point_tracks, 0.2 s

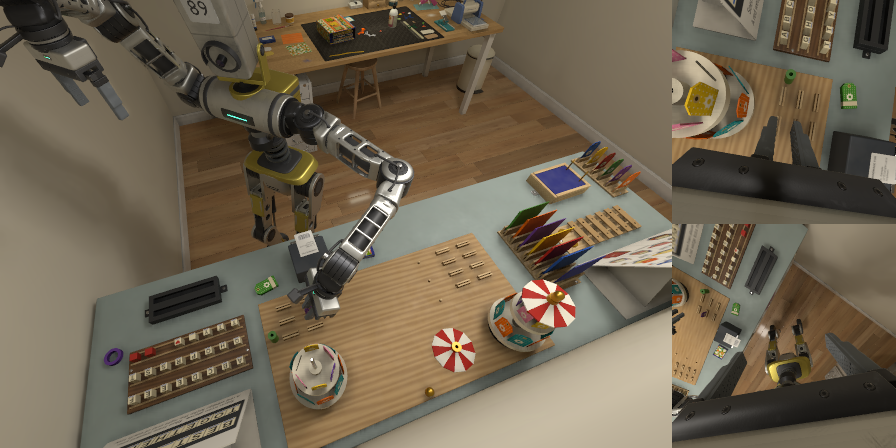R -485 -244 619, 2 58 82, -90 -35 27, 110. L -71 222 775, -38 63 67, -30 -78 56, 20. Base. Camera 921, -2 -58 -82
0: (53.1, 42.0, 0.521)
1: (121.4, 112.1, 0.601)
2: (78.0, 97.0, 0.637)
10: (324.1, 286.5, 0.694)
11: (305.4, 302.2, 0.786)
12: (309.3, 316.7, 0.764)
base: (0.000, 0.000, 0.000)

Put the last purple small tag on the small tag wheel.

0: (53.2, 42.0, 0.521)
1: (121.5, 112.1, 0.601)
2: (78.0, 96.9, 0.637)
10: (323.7, 282.9, 0.756)
11: (306.4, 298.3, 0.847)
12: (310.4, 311.5, 0.825)
